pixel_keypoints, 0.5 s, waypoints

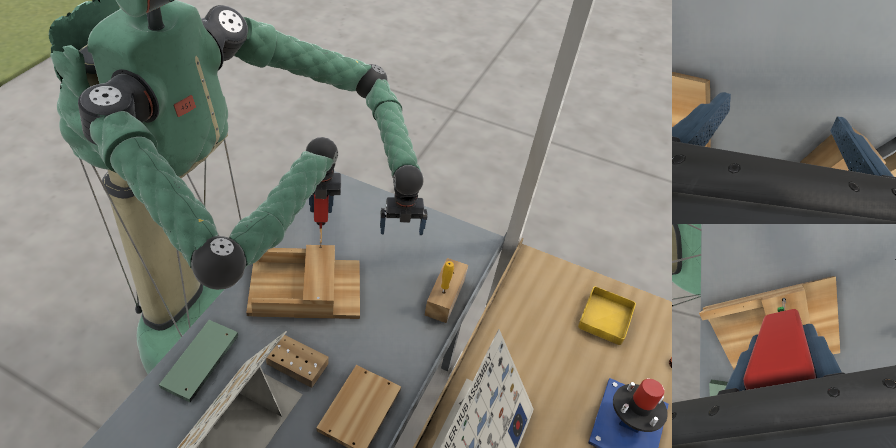R -44 -48 1956, -2 70 72, 100 3 1, 42. L 206 20 2074, -2 71 71, 100 2 0, 110. Base. Camera 1612, 2 -71 -71

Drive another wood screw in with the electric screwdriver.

R485433505476478504493479504 L568466500585508500544507500 B500500500
